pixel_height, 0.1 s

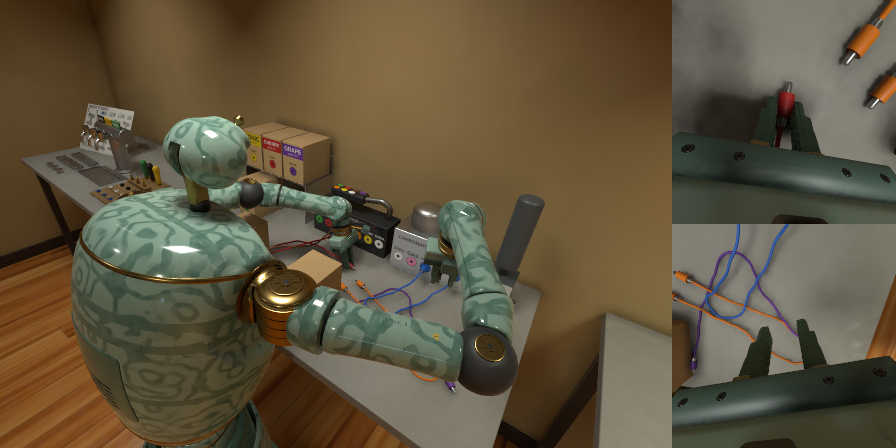R 288 530 636, 7 97 24, 96 0 -28, 30. L 75 715 927, 22 96 -16, -56 -1 -83, 17. Base. Camera 732, 2 51 86, 100 -4 0

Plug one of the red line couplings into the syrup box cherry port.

R441279202 L348262019500500500483 B500500500
